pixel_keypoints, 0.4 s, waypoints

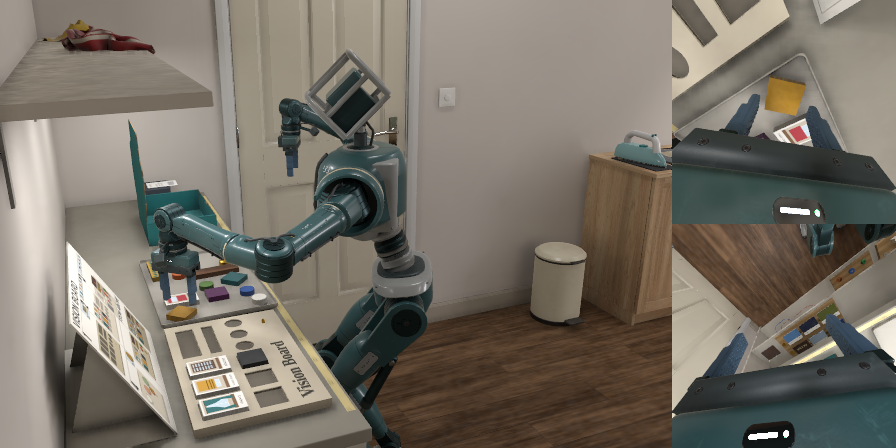R -149 -191 2286, 2 94 33, -8 33 -94, 110. L -391 182 1657, 3 95 33, -93 -9 35, 65. Base. Camera 767, -2 -94 -33

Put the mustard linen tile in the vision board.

R455365500 L341560508332623508360629508
